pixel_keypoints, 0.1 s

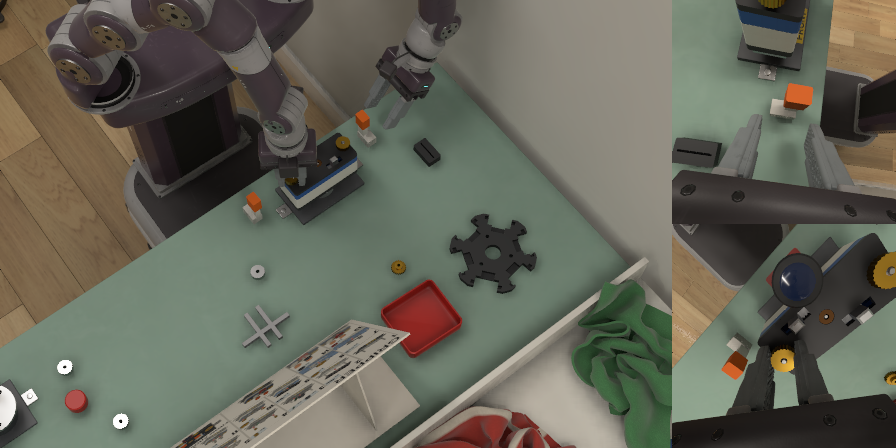R -78 -83 1956, 3 43 90, 100 -5 0, 24. L 85 -207 2065, -41 66 63, -59 -72 37, 46. Base. Camera 1833, -3 -43 -90

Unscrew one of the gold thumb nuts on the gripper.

R450377500445435498464420502 L574259500 B500500500
